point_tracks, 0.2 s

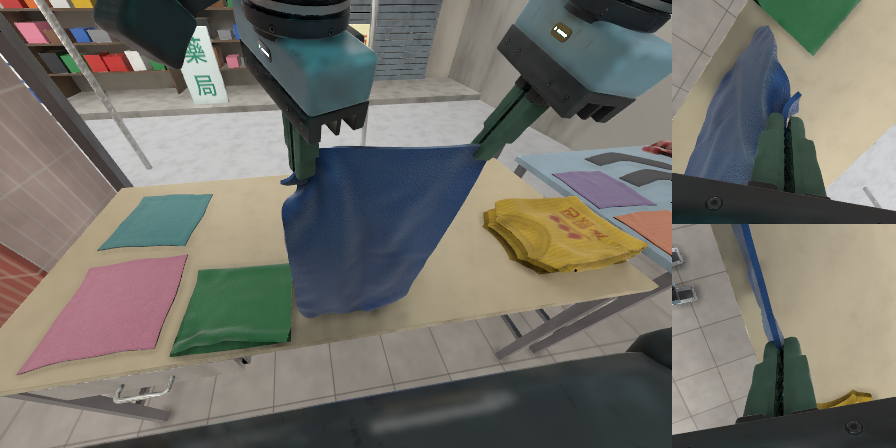R 176 -92 267, -18 50 84, -10 -86 49, 3. L -37 -65 244, -11 52 85, -54 -75 38, 3. Base. Head -8 45. Camera 1397, 0 -71 -71
0: (604.5, 14.5, 0.166)
1: (488.4, 151.9, 0.262)
2: (480.3, 138.6, 0.273)
10: (297.0, 18.9, 0.142)
11: (295.8, 155.1, 0.248)
12: (306.3, 169.2, 0.239)
base: (0.000, 0.000, 0.000)
head: (-0.139, 0.785)

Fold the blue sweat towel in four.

0: (621.7, 20.2, 0.161)
1: (499.2, 161.4, 0.253)
2: (490.5, 149.3, 0.264)
10: (301.6, 25.9, 0.136)
11: (298.9, 166.0, 0.241)
12: (310.6, 181.5, 0.230)
